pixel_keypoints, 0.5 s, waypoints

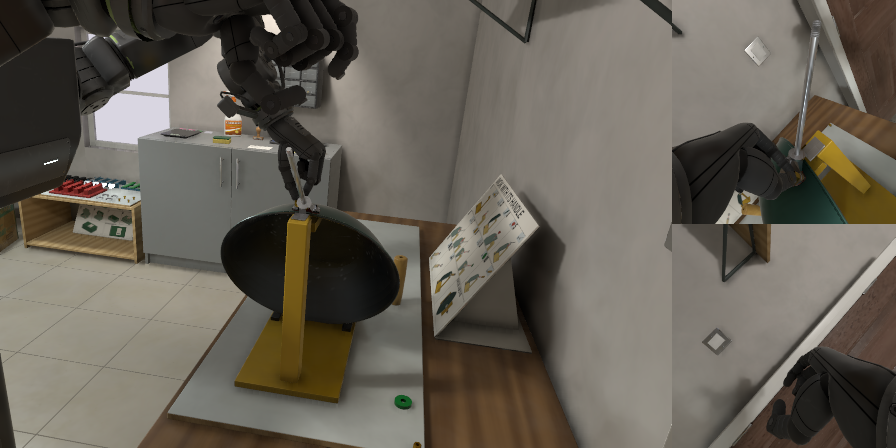R -9 -90 344, 57 80 18, 81 -50 -30, 10, tips 14 23 90, 14 56 92, 5 36 62, -9 34 55, -18 33 50. L -56 -46 773, -7 94 33, -96 -16 24, 0, tips 13 -34 103, 14 -43 104, 5 -38 55, -8 -35 48, -18 -34 44. Base. Camera 538, 8 -94 -33

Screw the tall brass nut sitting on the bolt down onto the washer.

R381105500470324500505286500t500500500i500500500m500500499r500500500l500500499 L468342503454458493472457512t500508501i498487502m500500505r500501506l500502505 B500500500
